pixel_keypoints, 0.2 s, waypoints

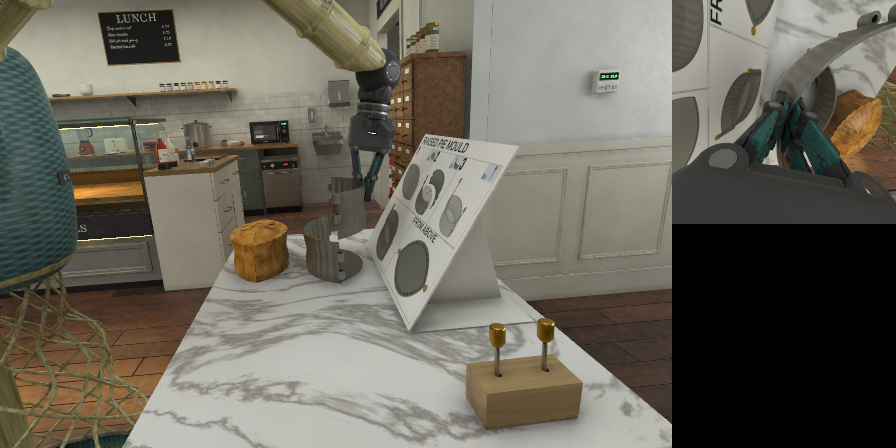R 54 -67 803, -11 97 23, -99 -9 -9, 5. Camera 316, -6 -96 -26

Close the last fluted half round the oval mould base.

R533360530530447529522446529
